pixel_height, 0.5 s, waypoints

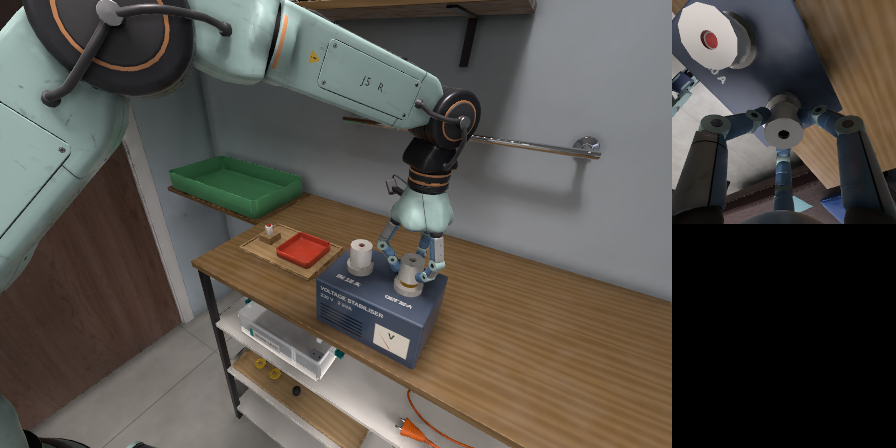R 140 322 419, 0 100 0, 99 0 -11, 35, tips 0 -25 146, 22 13 146, -23 12 146. Base. Camera 486, 1 50 87, 100 -2 0

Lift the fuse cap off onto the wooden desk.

R411264165500376500485t500514494i483489492m519490491 B500500500
